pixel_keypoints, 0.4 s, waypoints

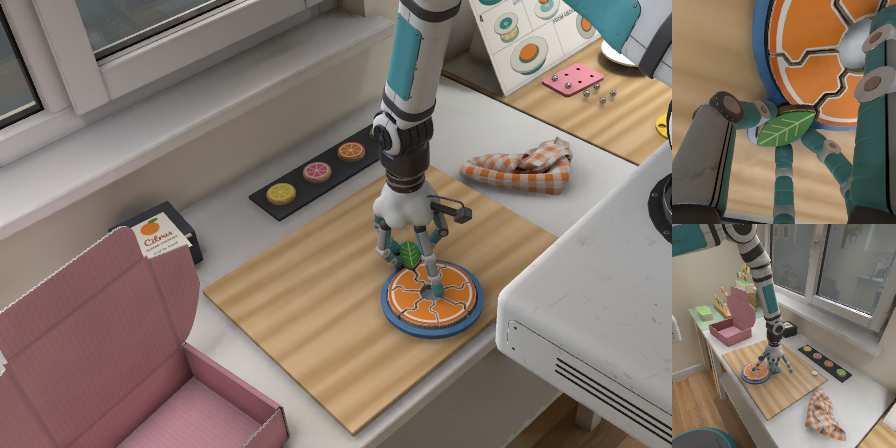R 122 45 1265, 10 74 66, -99 12 2, 33, tips 0 -24 147, 100 -33 140, 15 20 146, -14 20 147, -96 -31 142. Base. Camera 926, -10 -74 -66

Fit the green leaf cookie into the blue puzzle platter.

R569458500588537500555543500t500499500i500500500m500501500r500501500l499500499 B500500500
